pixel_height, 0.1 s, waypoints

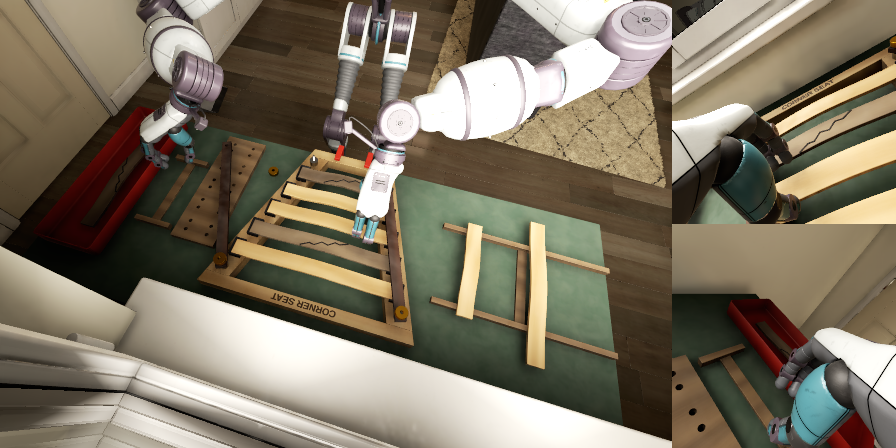R -398 685 562, -5 100 -1, -98 -5 -18, 39, tips 21 28 153, 33 88 155, 9 88 155. L 93 696 389, -3 100 -2, 17 2 98, 43, tips 21 -27 153, 34 -90 154, 8 -92 155. Base. Camera 789, 3 88 48, 100 -3 0

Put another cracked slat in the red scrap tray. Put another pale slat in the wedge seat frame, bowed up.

R208159103501477498501t500500500i500501500m500500499 L385222103500473500501t501501500i500501500m500501500 B500500500
